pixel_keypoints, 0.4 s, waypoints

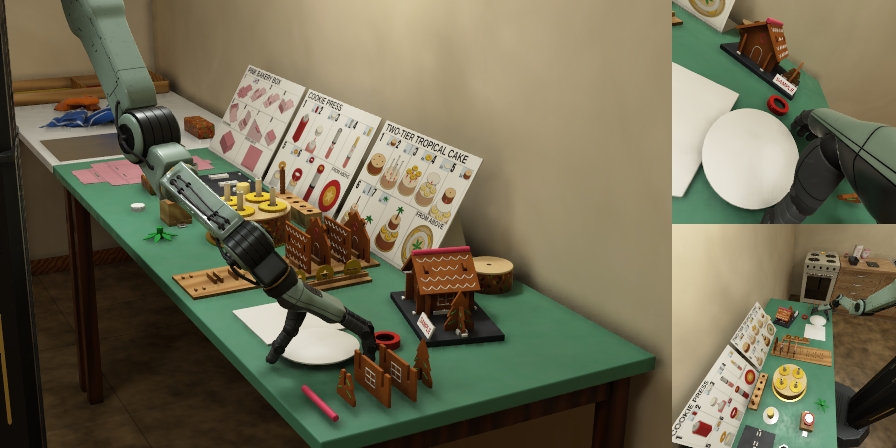R -30 243 1926, 0 95 32, 99 -5 15, 115, tips 22 -29 139, 27 147 134, 5 143 137, -16 144 133. Base. Camera 855, 0 -95 -32

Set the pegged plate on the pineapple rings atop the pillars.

R481586510446679513519675505t497491492i500503498m500506495r500507495 B500500500
